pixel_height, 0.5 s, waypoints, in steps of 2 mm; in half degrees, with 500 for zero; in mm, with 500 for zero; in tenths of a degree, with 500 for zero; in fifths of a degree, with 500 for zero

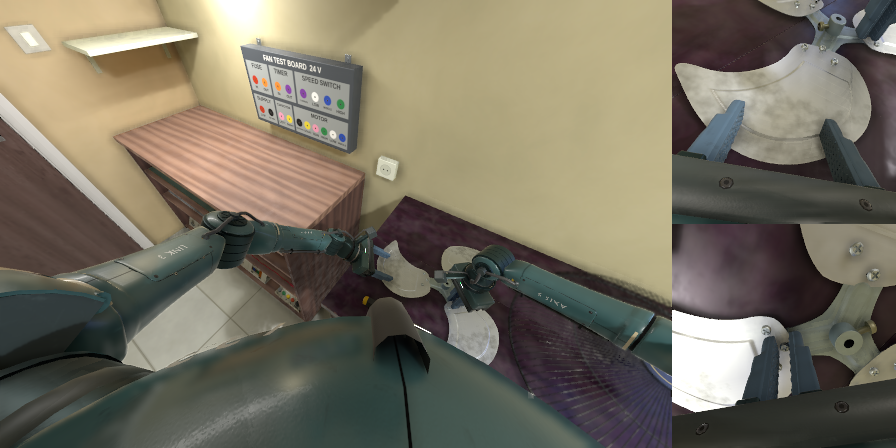R 334 624 260, 0 100 1, -14 -1 99, 12. L 162 627 376, 83 55 -5, -6 0 -100, 72. Base. Head 11 49. Camera 1394, 0 75 66, 100 0 0

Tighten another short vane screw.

R454300383500500500500 L384269374500500505501 B500500500 E500499
